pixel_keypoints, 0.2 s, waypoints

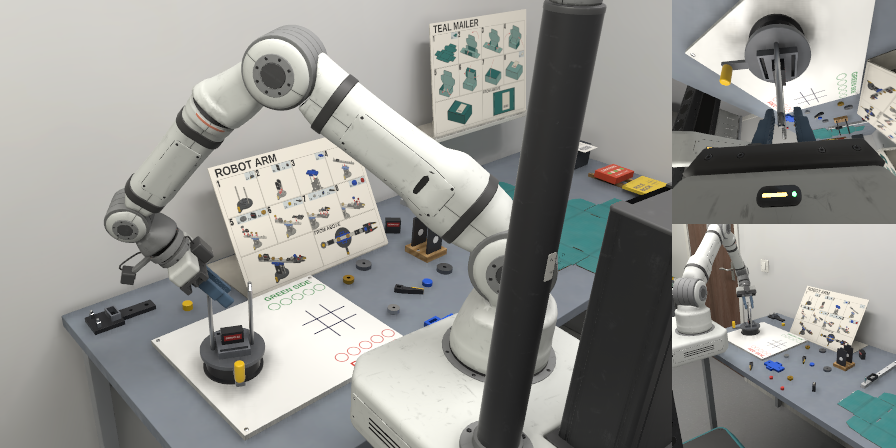R -198 124 1198, 58 62 52, -28 -45 85, 27. Base. Camera 827, 2 -89 -45

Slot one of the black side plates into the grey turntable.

R352493495400568496395549496 B500500500
